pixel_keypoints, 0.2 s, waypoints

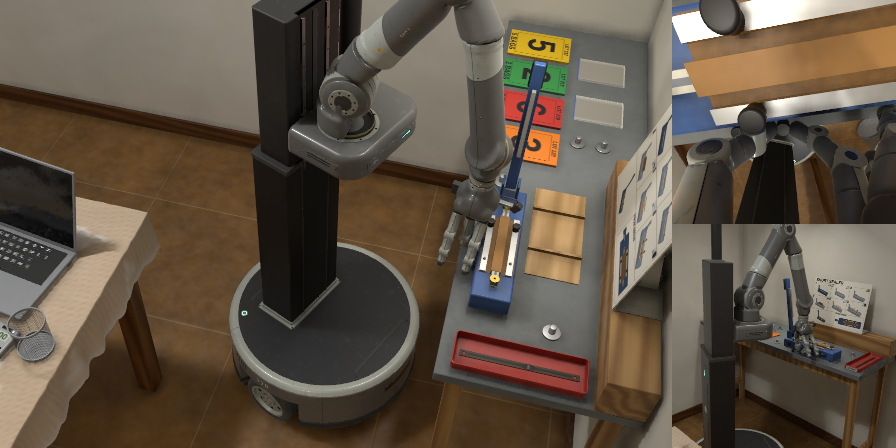R 327 26 1969, -3 68 74, -45 65 -61, 13, tips 0 -20 175, 30 110 169, 0 16 177, -30 112 166. Base. Camera 1495, 2 -67 -74

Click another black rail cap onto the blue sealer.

R647443466640493466637501470t500510496i500493504m500483493r500489507
